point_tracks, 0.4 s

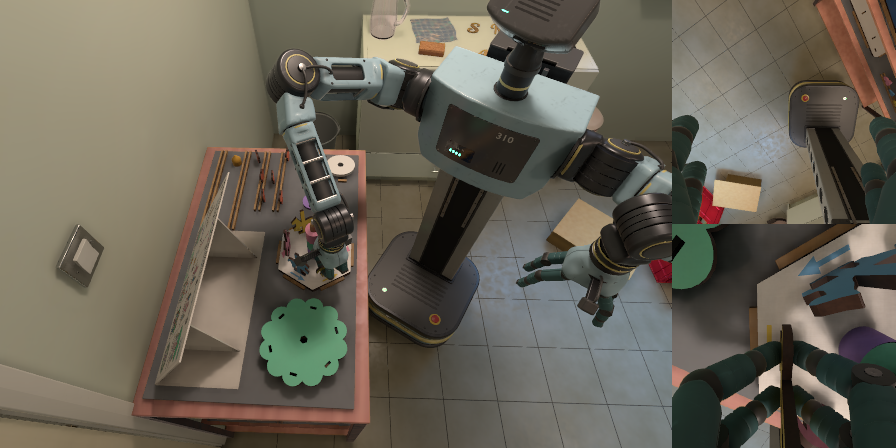R -17 107 959, -5 49 87, -49 -77 41, 0, tips 18 -6 130, 19 9 130, -19 8 130, -19 -8 130. L 404 122 667, 0 54 84, -83 -46 30, 112, tips 19 66 131, 19 -66 131, -19 -66 131, -19 66 131. Base. Camera 936, 0 -54 -84
0: (330.1, 244.2, 0.854)
1: (330.1, 268.2, 0.955)
2: (326.3, 261.9, 0.963)
3: (0.018, -0.006, 0.130)
4: (0.019, 0.009, 0.130)
5: (-0.019, 0.008, 0.130)
6: (-0.019, -0.008, 0.130)
10: (602.5, 261.4, 0.566)
11: (525.7, 273.1, 0.687)
12: (600.9, 311.5, 0.648)
13: (0.019, 0.066, 0.131)
14: (0.019, -0.066, 0.131)
15: (-0.019, -0.066, 0.131)
16: (-0.019, 0.066, 0.131)
base: (0.000, 0.000, 0.000)

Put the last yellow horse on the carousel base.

0: (328.5, 245.9, 0.857)
1: (329.6, 269.4, 0.958)
2: (325.8, 263.0, 0.966)
3: (0.018, 0.004, 0.125)
4: (0.019, -0.008, 0.121)
5: (-0.019, -0.010, 0.120)
6: (-0.019, 0.009, 0.121)
10: (602.4, 261.5, 0.566)
11: (525.5, 273.2, 0.687)
12: (600.8, 311.7, 0.648)
